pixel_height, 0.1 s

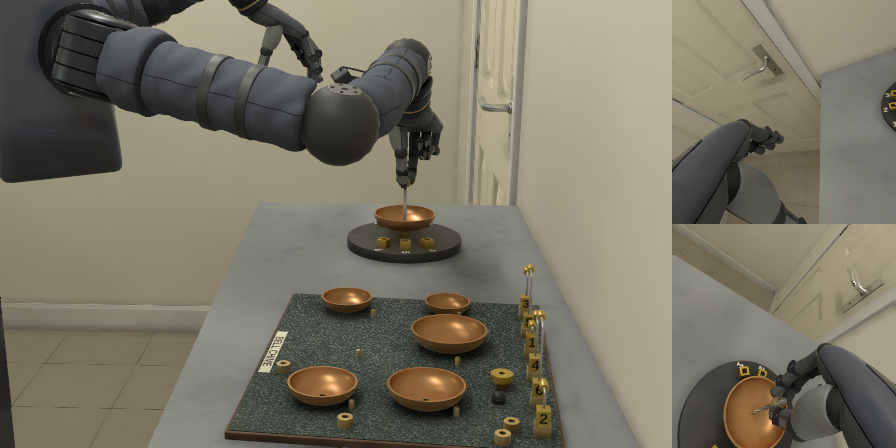R 111 373 1517, 0 100 0, 22 0 97, 7, tips 15 36 124, 24 57 125, 6 58 125, -10 42 58, -22 41 52. L -85 244 1726, 0 100 0, -88 0 -47, 96, tips 15 12 123, 21 -106 124, 4 -106 125, -13 -107 122, -28 -104 102. Base. Camera 491, 0 29 96, 100 0 0

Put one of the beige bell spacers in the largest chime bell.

R403194088500500500493t500507498i499497499m500496498r500500500l501500500 L287077247
